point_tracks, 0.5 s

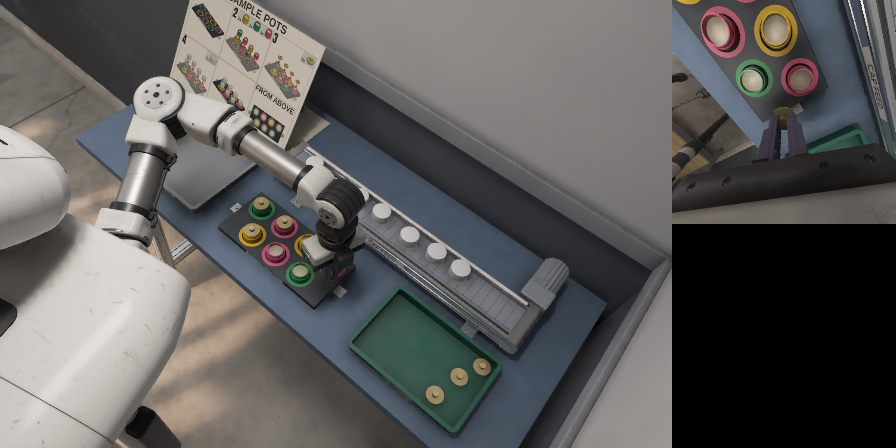R -11 92 1053, -8 56 82, 85 -40 35, 10. Base. Camera 1004, 8 -57 -82
0: (334.0, 236.6, 0.954)
1: (322.8, 272.4, 1.048)
2: (335.8, 265.9, 1.059)
base: (0.000, 0.000, 0.000)

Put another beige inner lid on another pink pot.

0: (280.8, 207.5, 0.990)
1: (276.8, 243.7, 1.085)
2: (285.4, 239.7, 1.092)
